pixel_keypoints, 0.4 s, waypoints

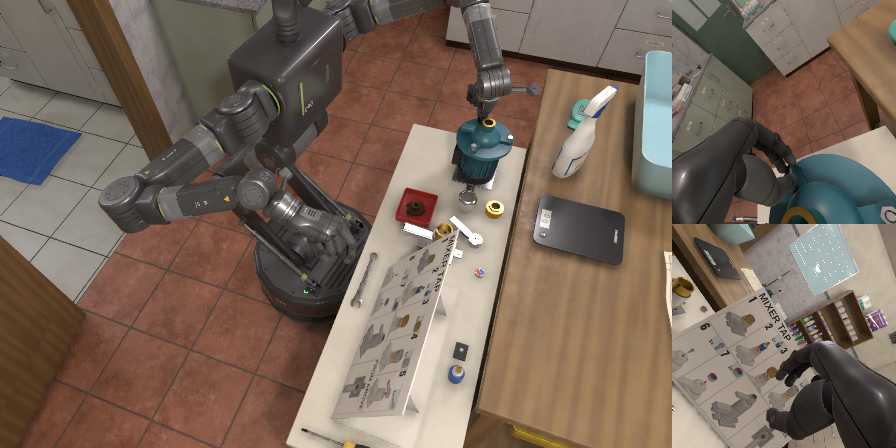R 0 69 1053, 29 82 49, 93 -11 -36, 35, tips 15 22 125, 24 72 126, 6 72 125, -10 40 66, -21 39 60. L 421 -314 1416, 4 57 82, -15 82 -56, 7, tips 15 -35 124, 24 -57 126, 7 -56 125, -10 -40 62, -21 -39 56. Base. Camera 1976, -4 -57 -82

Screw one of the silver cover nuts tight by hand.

R482476500485548501512544499t500500500i500500500m500499500r500500500l500500500 L653285500642337504647334497t499494499i499504499m500502499r500499497l500499499
